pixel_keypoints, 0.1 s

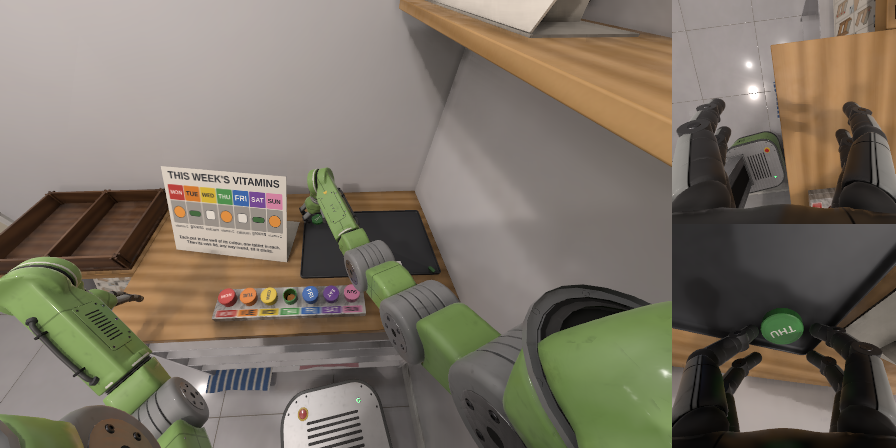R -82 -39 916, -15 36 92, -91 31 -27, 57, tips 18 -36 147, 18 37 147, -18 35 147, -18 -36 147. L -560 254 558, -28 60 75, 10 -76 65, 126, tips 18 74 147, 18 -74 147, -18 -74 147, -18 74 147. Base. Camera 697, 0 -65 -76

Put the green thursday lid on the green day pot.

R481466501486481499472488504t500504499i500494499m500494499r500505499 L249628500296608500252700500 B500500500
